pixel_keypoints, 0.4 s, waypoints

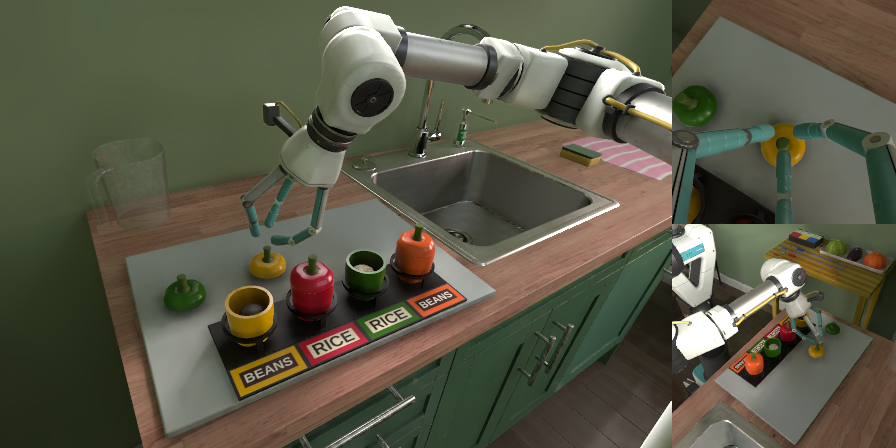R -107 10 632, -47 59 66, 80 -3 60, 22, tips 0 -18 199, 15 8 199, -15 8 199. Camera 444, 6 -85 -53

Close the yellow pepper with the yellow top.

R462466530421536529442533524t500501500i500500500m500500500
